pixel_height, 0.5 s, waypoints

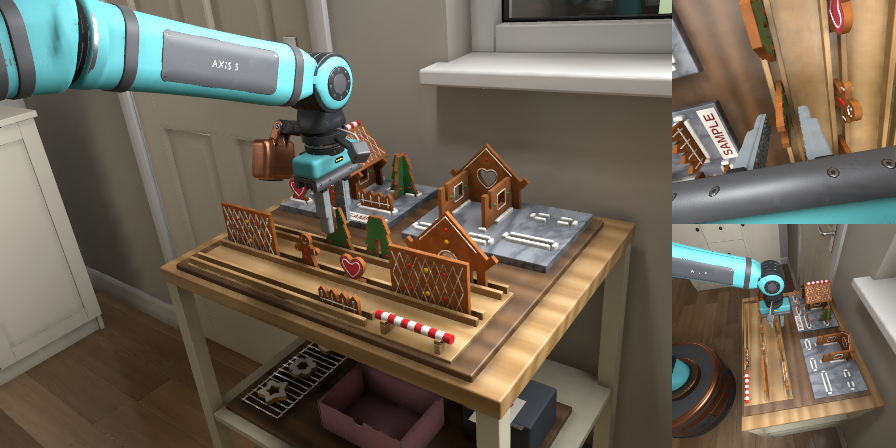R -53 406 881, -1 100 0, -64 0 -77, 32. Camera 482, -5 42 90, 99 13 0

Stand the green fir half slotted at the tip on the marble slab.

R334218077500500500475
